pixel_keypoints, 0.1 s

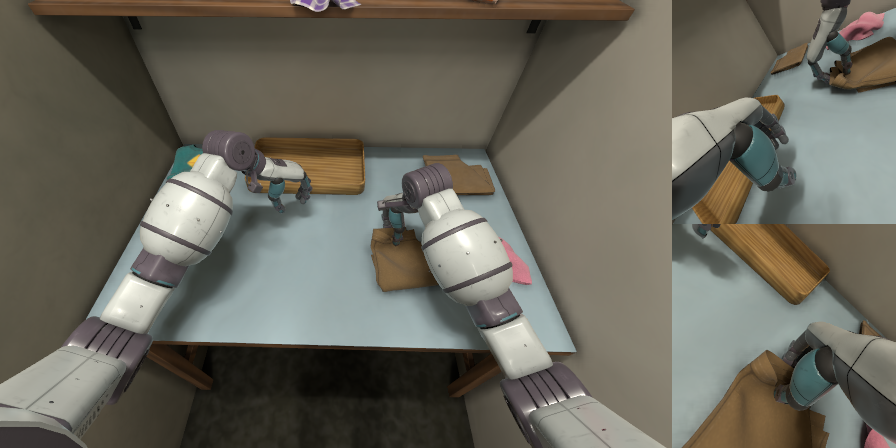R 166 31 876, 4 81 59, -16 -58 80, 25, tips 21 35 153, 30 80 155, 6 81 154. L -125 -61 858, 0 63 77, -79 48 -39, 45, tips 21 -26 153, 30 -91 155, 6 -91 155. Base. Camera 1529, 0 -63 -78

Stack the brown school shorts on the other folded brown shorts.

R560462495558522499554504505t501499500i500501500m500501500 L450418500446473502464460498t500500500i500501500m500500500 B500500500
